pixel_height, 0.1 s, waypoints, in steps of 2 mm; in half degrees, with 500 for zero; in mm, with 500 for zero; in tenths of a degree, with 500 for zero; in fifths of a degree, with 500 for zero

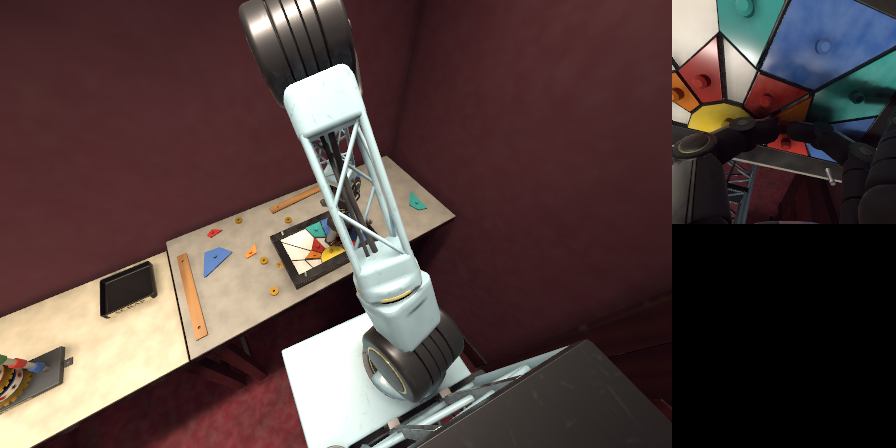R 24 806 565, 0 100 2, 70 -1 71, 7, tips 0 -17 157, 30 122 159, 0 13 159, -30 126 155. Base. Head -24 52. Camera 1705, 0 79 62, 100 0 0

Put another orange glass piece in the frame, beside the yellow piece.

R341238446500503500493t500513493i500504496m500479488r500501500 B500500500 E499500
